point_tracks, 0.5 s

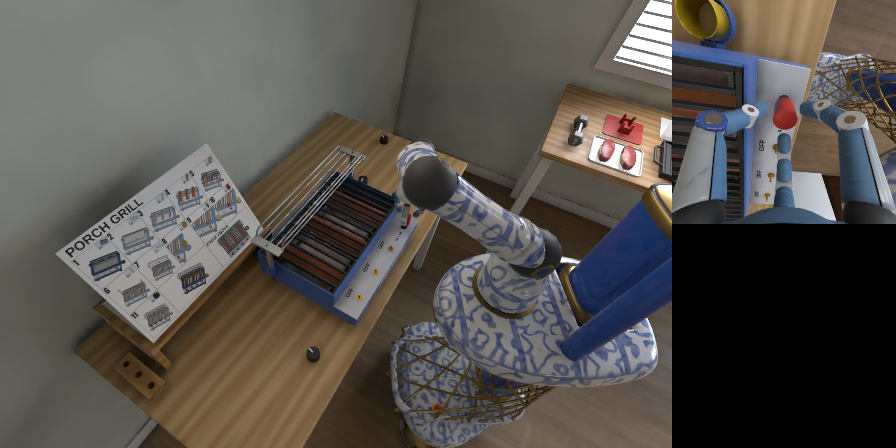R 222 -30 1161, 0 62 78, 62 61 -49, 43, tips 0 -30 146, 26 14 147, -25 15 146. Base. Camera 1020, 3 -63 -77
0: (411.6, 186.9, 1.067)
1: (398.6, 207.6, 1.177)
2: (412.8, 219.6, 1.146)
3: (0.000, -0.030, 0.146)
4: (0.026, 0.014, 0.147)
5: (-0.025, 0.015, 0.146)
base: (0.000, 0.000, 0.000)

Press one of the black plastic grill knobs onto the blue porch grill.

0: (396.6, 197.1, 0.984)
1: (378.7, 222.4, 1.084)
2: (404.4, 227.5, 1.072)
3: (0.000, -0.036, 0.146)
4: (0.031, 0.018, 0.147)
5: (-0.031, 0.018, 0.146)
